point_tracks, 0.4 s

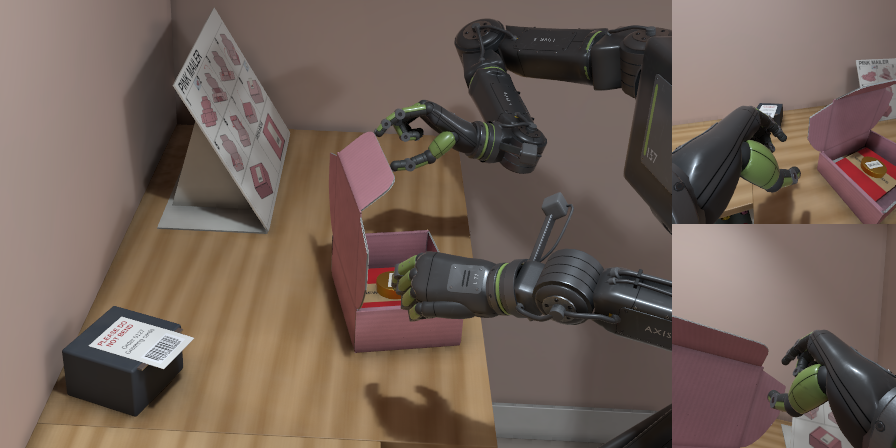R 83 -116 1583, -88 47 -11, -42 -86 -29, 26, tips 15 19 124, 15 76 125, 6 43 74, -10 40 65, -21 39 58. L 106 84 1290, -26 31 91, 94 30 17, 26, tips 15 -18 125, 15 -75 125, 6 -43 74, -10 -40 66, -21 -39 59. Base. Camera 872, 3 -88 -48
0: (457.6, 110.9, 1.596)
1: (395.6, 160.1, 1.590)
2: (383.3, 133.3, 1.576)
3: (0.015, 0.019, 0.124)
4: (0.015, 0.076, 0.125)
5: (0.006, 0.043, 0.074)
6: (-0.010, 0.040, 0.065)
7: (-0.021, 0.039, 0.058)
10: (456.3, 264.0, 1.181)
11: (437.7, 296.1, 1.294)
12: (403.3, 285.4, 1.286)
13: (0.015, -0.018, 0.125)
14: (0.015, -0.075, 0.125)
15: (0.006, -0.043, 0.074)
16: (-0.010, -0.040, 0.066)
17: (-0.021, -0.039, 0.059)
base: (0.000, 0.000, 0.000)

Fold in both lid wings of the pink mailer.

0: (434.8, 95.5, 1.632)
1: (386.0, 153.2, 1.611)
2: (368.1, 129.3, 1.605)
7: (-0.021, 0.039, 0.059)
10: (451.5, 275.0, 1.184)
11: (424.0, 286.9, 1.303)
12: (390.1, 283.9, 1.287)
13: (0.015, -0.018, 0.124)
14: (0.016, -0.075, 0.125)
15: (0.006, -0.043, 0.073)
